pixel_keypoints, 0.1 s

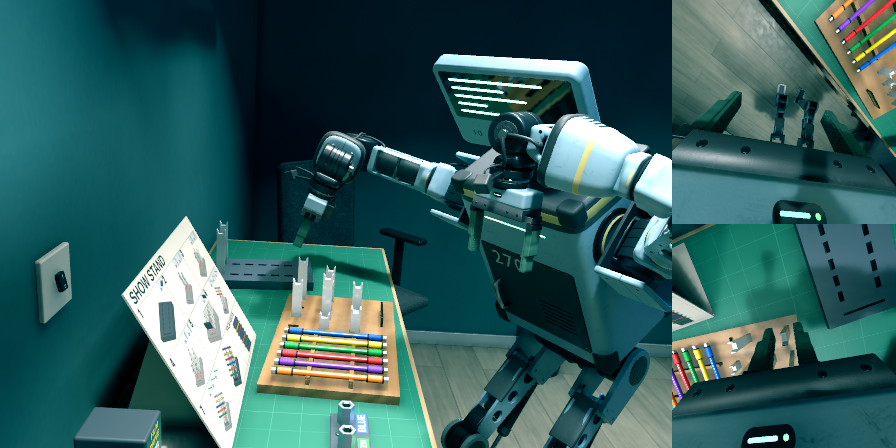R -88 38 1459, -41 87 26, 6 -26 96, 26. L 281 52 1045, -6 96 27, -52 -26 81, 110. Base. Camera 601, 6 -96 -27

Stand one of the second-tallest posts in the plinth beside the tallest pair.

R486465499466535499468527499 L670442500 B500500500
